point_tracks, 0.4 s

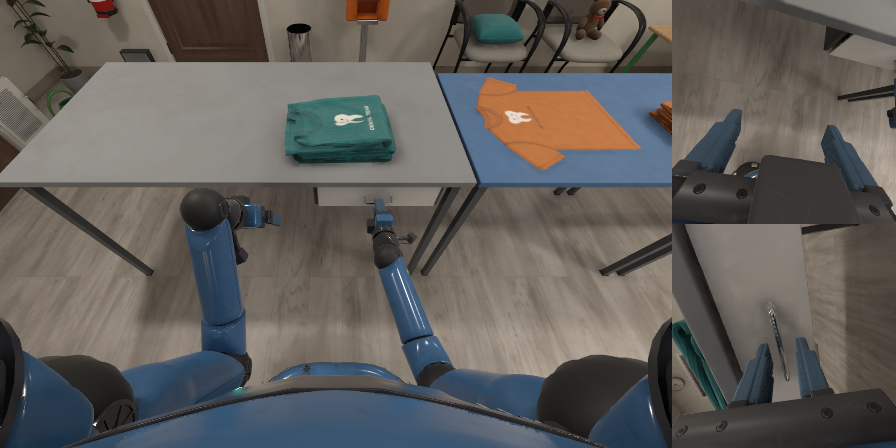R 140 -57 899, 0 -67 75, -1 75 67, 28. L -199 -7 693, 13 8 99, 99 -5 -13, 92. Base. Head 0 56. Camera 1410, 0 -56 -83
0: (382.1, 230.6, 0.810)
1: (378.2, 199.9, 0.883)
2: (376.5, 211.3, 0.915)
10: (233.7, 215.0, 0.575)
11: (278.4, 219.1, 0.686)
12: (236.4, 221.3, 0.700)
base: (0.000, 0.000, 0.000)
head: (0.000, 0.977)

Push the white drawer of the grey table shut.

0: (387.3, 242.6, 0.781)
1: (383.1, 207.7, 0.849)
2: (380.6, 223.1, 0.892)
10: (233.7, 215.1, 0.575)
11: (278.5, 219.1, 0.686)
12: (236.3, 221.4, 0.700)
head: (-0.002, 0.978)
